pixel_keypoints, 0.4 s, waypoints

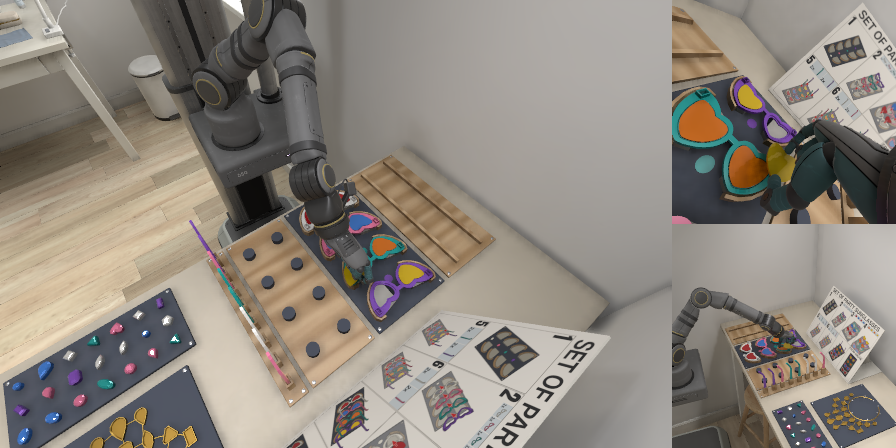R 35 96 630, 1 57 82, 60 66 -46, 22, tips 14 15 91, 14 61 92, 5 38 52. Base. Camera 1434, -2 -57 -82

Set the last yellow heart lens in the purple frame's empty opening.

R554554477541589475550604485t500505499i501495499m500500500 B500500500
